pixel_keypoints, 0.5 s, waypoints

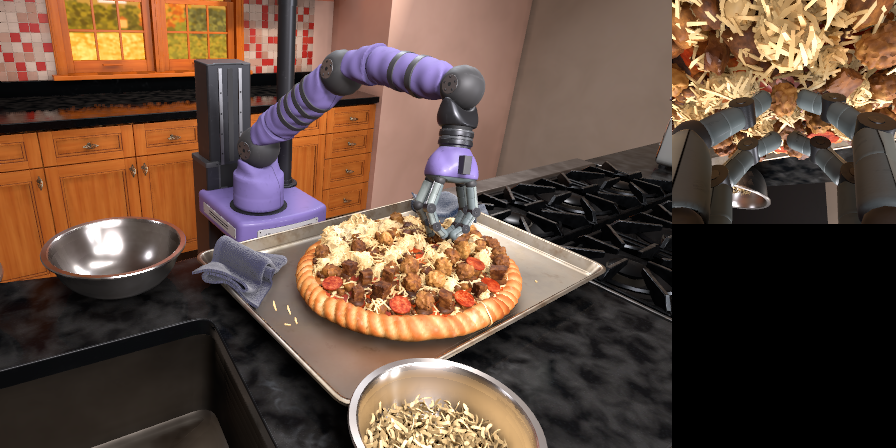R 192 14 884, -10 99 10, 96 7 26, 18, tips 18 -16 146, 18 17 146, -18 10 144, -18 -10 144. Camera 488, 7 -91 -42

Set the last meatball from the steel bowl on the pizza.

R615412502600513503612514499t500502499i500496499m500500500r500500500
